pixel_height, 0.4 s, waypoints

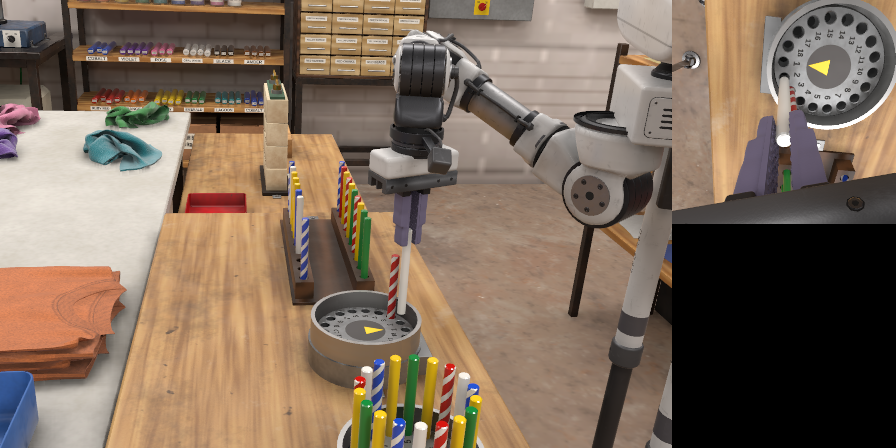R 114 374 904, 0 100 1, -89 1 -46, 10. Base. Camera 555, 2 37 93, 100 -4 0

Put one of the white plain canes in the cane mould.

R405251155500500500490 B500500500
